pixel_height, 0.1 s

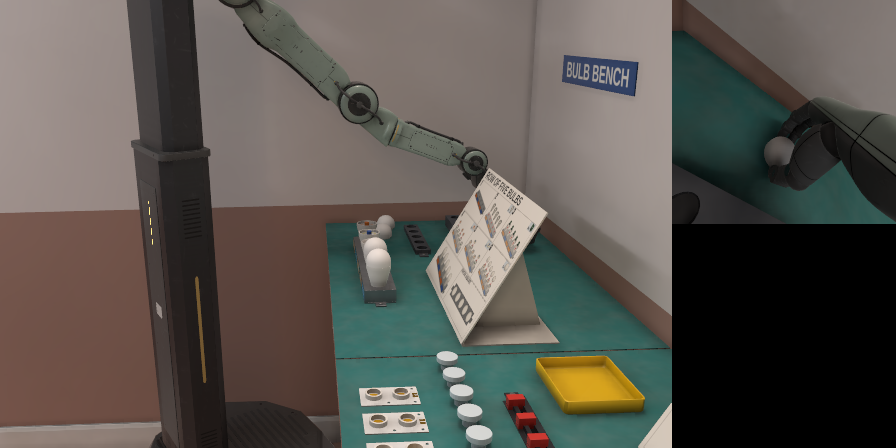R 476 567 1778, 0 100 0, 100 0 4, 48, tips 20 23 148, 30 90 150, 8 90 149, -13 49 76. Base. Camera 593, 0 28 96, 100 2 0

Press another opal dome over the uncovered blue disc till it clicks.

R510233045500499500485t501511499i500493499m500493499r500500497 B500500500
